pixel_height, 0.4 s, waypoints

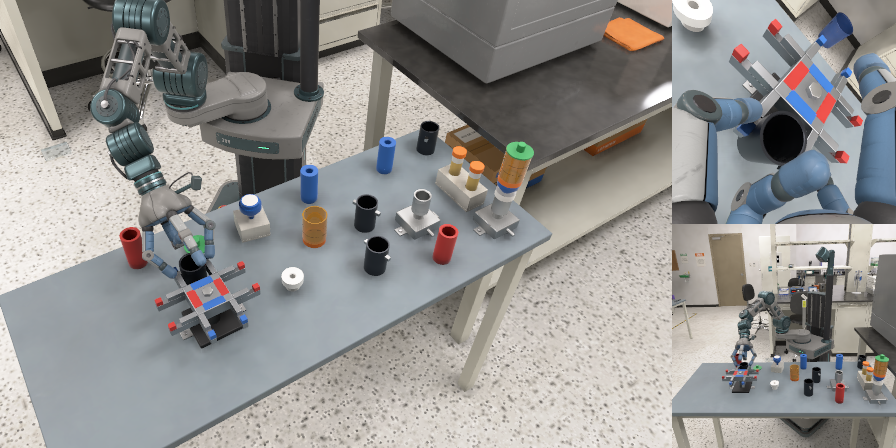R -258 940 774, 46 67 -58, -80 3 -60, 65, tips 0 -41 158, 93 0 158, 0 43 158, 24 0 98. Base. Camera 1055, 3 73 69, 100 -4 0

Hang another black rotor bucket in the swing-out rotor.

R189252136500500500498t500500500i500500500m500498500r500500500 B500500500
